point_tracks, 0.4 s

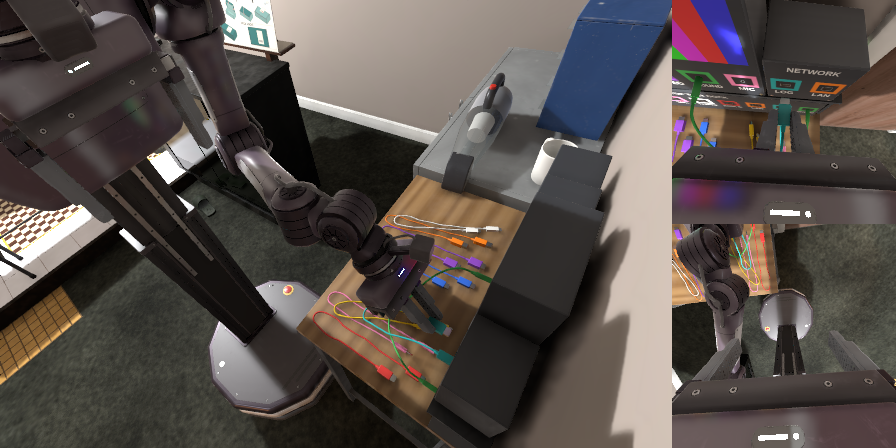R -183 -55 317, 15 62 77, -61 67 -42, 110. L 144 146 488, 62 73 29, -59 68 -43, 15. Base. Camera 676, -16 -62 -77
0: (50.3, 41.2, 0.225)
1: (203.0, 132.5, 0.344)
2: (91.1, 210.9, 0.290)
10: (383.5, 264.3, 0.453)
11: (423.3, 327.1, 0.481)
12: (433.9, 308.9, 0.495)
base: (0.000, 0.000, 0.000)

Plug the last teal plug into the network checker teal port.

0: (49.4, 40.5, 0.225)
1: (202.2, 132.1, 0.344)
2: (90.2, 210.3, 0.290)
10: (391.9, 268.8, 0.447)
11: (433.2, 330.2, 0.476)
12: (441.3, 315.7, 0.487)
